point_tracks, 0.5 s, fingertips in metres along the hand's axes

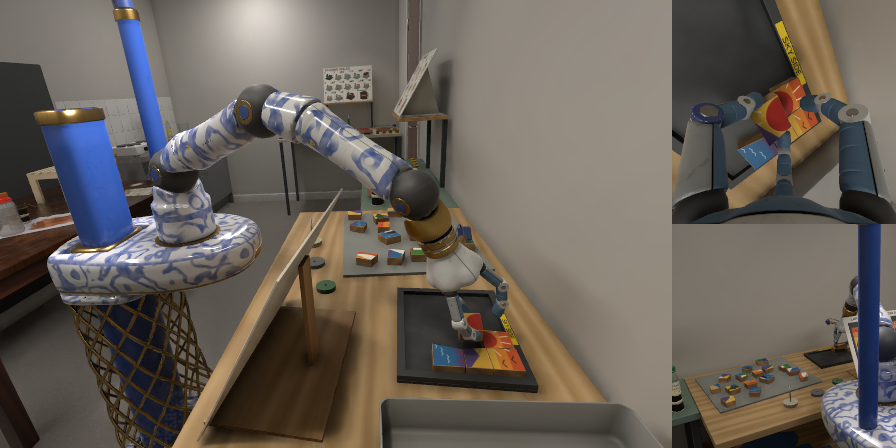R 245 159 608, 51 81 29, 36 10 -93, 51, tips 0 -35 147, 25 15 145, -31 18 147. Base. Camera 448, -6 -93 -35
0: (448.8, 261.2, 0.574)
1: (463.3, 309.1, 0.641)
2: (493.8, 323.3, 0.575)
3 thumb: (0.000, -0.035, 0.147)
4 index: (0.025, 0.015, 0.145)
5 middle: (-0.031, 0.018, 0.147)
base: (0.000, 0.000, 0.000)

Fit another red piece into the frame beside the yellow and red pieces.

0: (448.6, 269.6, 0.578)
1: (465.9, 318.2, 0.637)
2: (490.3, 328.8, 0.587)
3 thumb: (0.000, -0.029, 0.146)
4 index: (0.024, 0.014, 0.144)
5 middle: (-0.025, 0.012, 0.145)
